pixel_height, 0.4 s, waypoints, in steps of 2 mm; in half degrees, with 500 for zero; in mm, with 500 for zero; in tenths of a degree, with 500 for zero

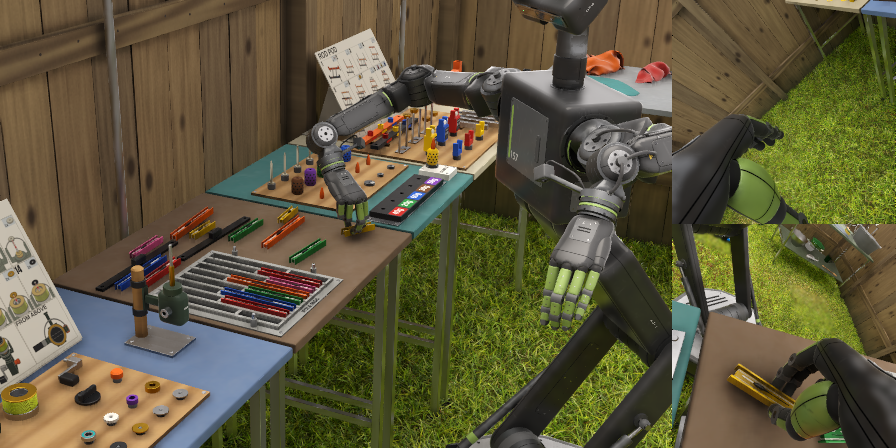R 53 924 2192, 0 100 0, 60 0 -80, 14, tips 15 33 124, 24 61 125, 6 61 125, -10 40 62, -21 39 56. L 358 694 1354, 0 100 0, 55 0 84, 96, tips 15 12 123, 21 -106 124, 4 -106 125, -13 -107 122, -28 -104 102. Base. Camera 1753, 1 39 92, 100 -1 0

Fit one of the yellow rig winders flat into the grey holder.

R347214433498523503487t502511497i499494498m500494498r500500496l500501497 L563303529 B500500500
